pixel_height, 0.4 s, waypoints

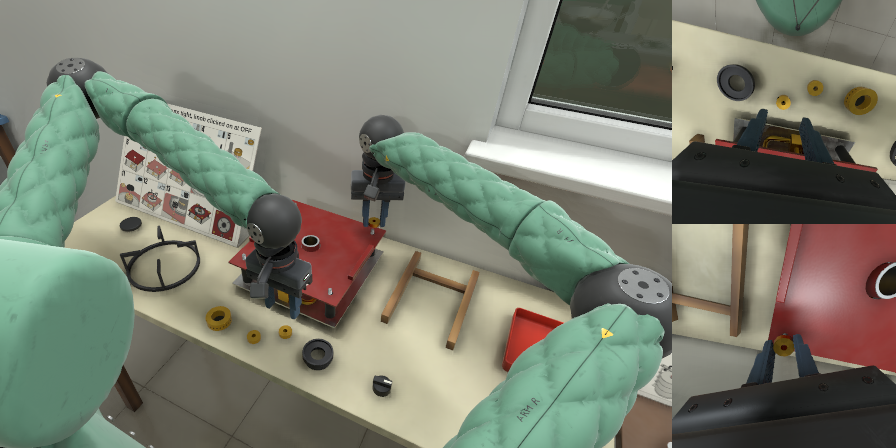R 97 607 763, 0 100 0, -100 0 1, 27. L -92 642 540, 0 100 0, -89 0 46, 46. Base. Camera 731, 1 63 78, 100 -2 0

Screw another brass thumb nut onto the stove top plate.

R373220121500500500496 L281305089500499501500 B500500501
